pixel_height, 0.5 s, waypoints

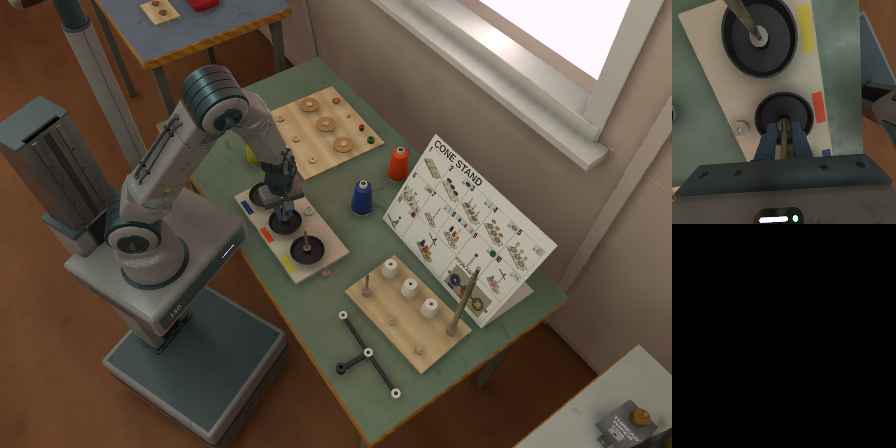R -148 1168 859, 0 100 0, -91 0 -41, 21. Base. Camera 1236, 0 82 58, 100 0 0

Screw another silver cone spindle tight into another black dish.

R284213068500379500500 B500500500
